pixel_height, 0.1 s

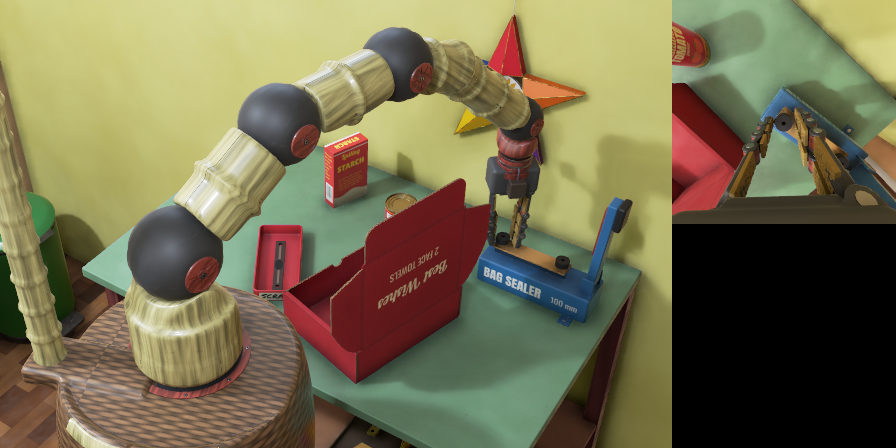R 325 1315 1529, -1 100 0, 99 1 11, 35. Base. Camera 1425, 0 64 77, 100 1 0

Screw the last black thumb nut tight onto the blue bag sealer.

R503233110500441500500 B500500500
